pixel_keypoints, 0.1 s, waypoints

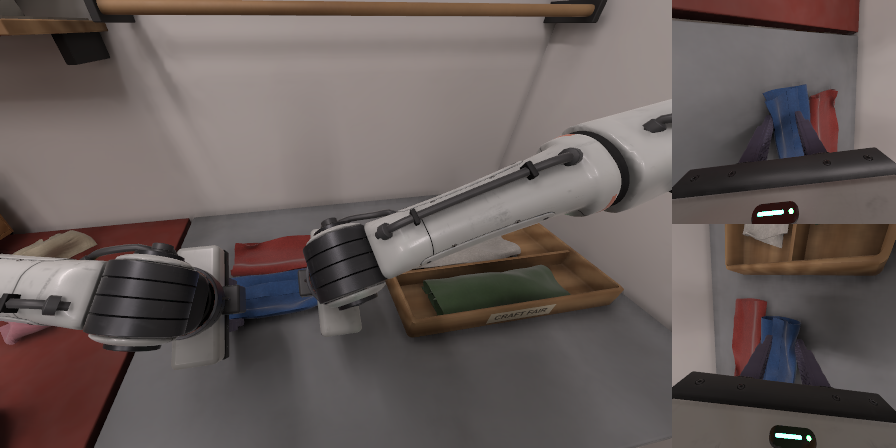R -16 117 478, -9 31 95, 13 94 -30, 44. L -171 139 449, -10 31 94, -13 -94 30, 42. Base. Camera 410, 0 -80 -60

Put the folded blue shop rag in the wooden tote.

R497588496489576495494625496 L374623498398601497399654497 B501500499
